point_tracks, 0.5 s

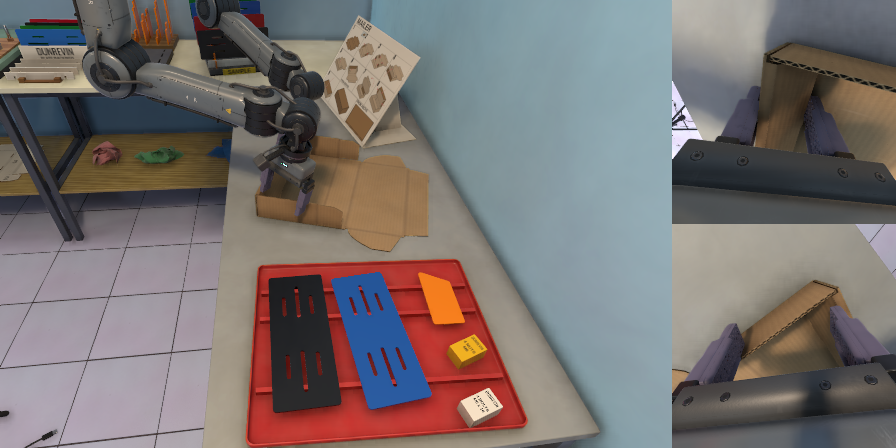R -123 -62 954, -27 70 67, -80 -54 25, 93. L -136 -201 1172, -30 69 66, 94 34 7, 48. Base. Camera 657, 5 -75 -66
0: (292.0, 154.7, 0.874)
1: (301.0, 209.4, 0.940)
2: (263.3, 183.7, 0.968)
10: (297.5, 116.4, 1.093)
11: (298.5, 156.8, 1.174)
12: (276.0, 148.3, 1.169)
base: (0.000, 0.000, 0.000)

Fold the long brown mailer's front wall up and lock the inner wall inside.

0: (289.6, 149.3, 0.871)
1: (298.6, 205.4, 0.934)
2: (262.4, 178.9, 0.967)
10: (297.5, 116.8, 1.094)
11: (296.0, 156.1, 1.175)
12: (278.8, 149.6, 1.172)
